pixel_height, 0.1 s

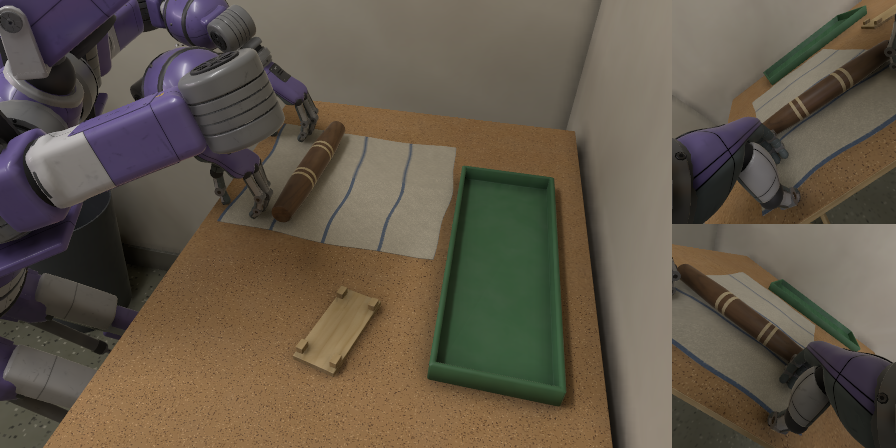R -162 589 803, 0 100 0, 96 0 -27, 43, tips 15 17 124, 21 75 125, 4 76 125, -12 78 122. L -99 589 1035, 0 100 0, -96 0 27, 44, tips 15 -17 124, 21 -76 125, 4 -77 125, -12 -77 122. Camera 604, 0 62 78, 100 0 0

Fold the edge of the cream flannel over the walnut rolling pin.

R241201011500500501502t500499500i501502500m501502500r500500500 L287133011500500501501t500500500i500499500m500499500r500499500
